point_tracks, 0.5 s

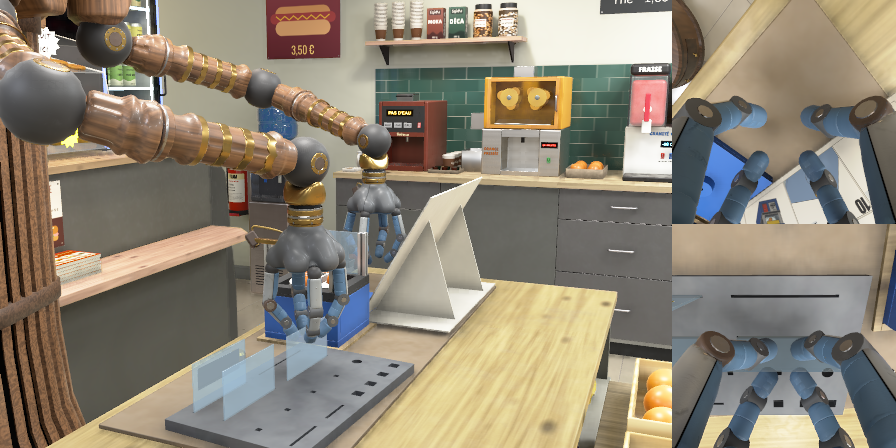R -49 177 1250, 1 98 18, 96 -5 26, 26, tips 0 -23 179, 23 0 179, 0 23 179, -23 0 179. L 94 76 1839, 0 98 18, 41 -16 90, 54, tips 0 36 179, 37 0 179, 0 -37 179, -36 0 179. Base. Camera 493, -1 -98 -18
0: (304.9, 258.2, 1.228)
1: (292.6, 328.5, 1.244)
2: (319.0, 326.0, 1.256)
3: (0.000, -0.023, 0.179)
4: (0.023, 0.000, 0.179)
5: (0.000, 0.023, 0.179)
6: (-0.023, 0.000, 0.179)
10: (372.9, 205.7, 1.818)
11: (377.8, 250.4, 1.872)
12: (367.2, 256.3, 1.806)
13: (0.000, 0.036, 0.179)
14: (0.037, 0.000, 0.179)
15: (0.000, -0.037, 0.179)
16: (-0.036, 0.000, 0.179)
base: (0.000, 0.000, 0.000)

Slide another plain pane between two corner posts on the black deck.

0: (305.4, 257.9, 1.229)
1: (295.7, 327.9, 1.246)
2: (317.1, 325.9, 1.256)
3: (0.000, -0.018, 0.179)
4: (0.018, 0.000, 0.179)
5: (0.000, 0.019, 0.179)
6: (-0.018, 0.000, 0.179)
10: (372.9, 205.7, 1.818)
11: (377.9, 250.4, 1.872)
12: (367.2, 256.3, 1.806)
13: (0.000, 0.037, 0.179)
14: (0.037, 0.000, 0.178)
15: (0.000, -0.036, 0.178)
16: (-0.036, 0.000, 0.178)
